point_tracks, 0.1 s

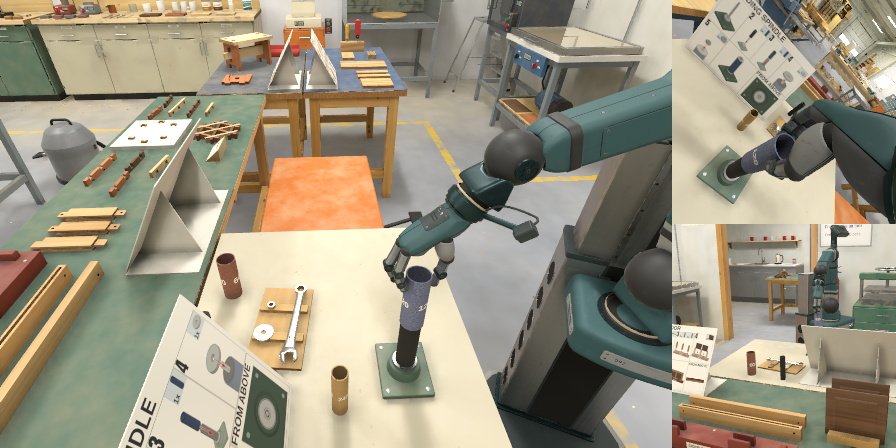R 133 93 619, 1 81 59, -99 7 -7, 35, tips 14 20 124, 21 70 125, 4 70 125. Base. Camera 695, -1 -81 -59
0: (426.4, 220.6, 0.548)
1: (433.4, 278.9, 0.621)
2: (400.2, 281.6, 0.617)
3: (0.014, 0.020, 0.124)
4: (0.021, 0.070, 0.125)
5: (0.004, 0.070, 0.125)
base: (0.000, 0.000, 0.000)

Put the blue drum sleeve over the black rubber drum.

0: (426.0, 223.5, 0.550)
1: (428.6, 281.4, 0.623)
2: (404.3, 283.5, 0.620)
3: (0.015, 0.036, 0.121)
4: (0.021, 0.060, 0.123)
5: (0.004, 0.066, 0.124)
